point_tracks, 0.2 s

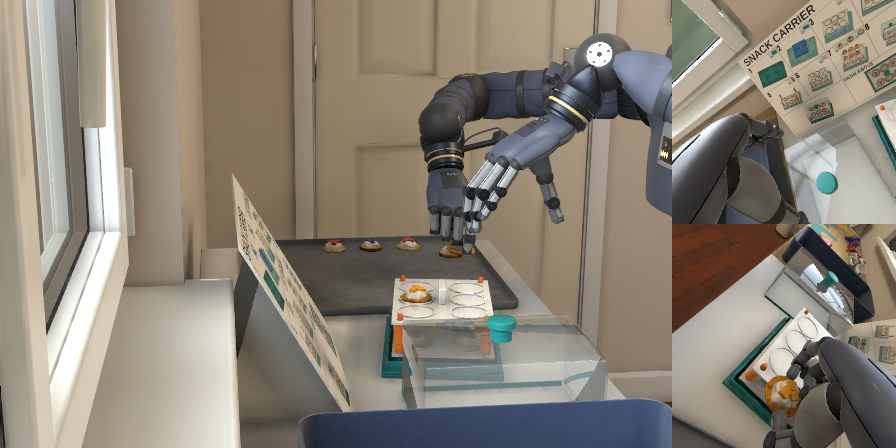R 201 48 1812, 0 97 26, 11 26 -96, 23, tips 16 20 106, 17 73 108, 6 45 64, -10 41 58, -21 42 52. L 226 -8 1427, 0 97 26, 97 -6 21, 96, tips 15 12 123, 21 -106 124, 4 -106 125, -13 -107 122, -28 -104 102. Base. Camera 1411, 0 -97 -26
0: (461.1, 180.1, 1.781)
1: (456.3, 248.7, 1.833)
2: (462.2, 256.3, 1.791)
3: (0.016, 0.020, 0.106)
4: (0.017, 0.073, 0.108)
5: (0.006, 0.045, 0.064)
6: (-0.010, 0.041, 0.058)
7: (-0.021, 0.042, 0.052)
10: (516.2, 123.2, 1.396)
11: (555.2, 213.7, 1.439)
12: (469.5, 219.2, 1.414)
13: (0.015, 0.012, 0.123)
14: (0.021, -0.106, 0.124)
15: (0.004, -0.106, 0.125)
16: (-0.013, -0.107, 0.122)
17: (-0.028, -0.104, 0.102)
base: (0.000, 0.000, 0.000)

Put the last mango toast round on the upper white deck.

0: (464.1, 186.8, 1.727)
1: (458.8, 258.9, 1.771)
2: (464.7, 263.9, 1.744)
3: (0.016, 0.024, 0.105)
4: (0.017, 0.068, 0.107)
6: (-0.011, 0.042, 0.058)
10: (516.4, 123.0, 1.396)
11: (555.3, 213.4, 1.439)
12: (469.6, 218.9, 1.414)
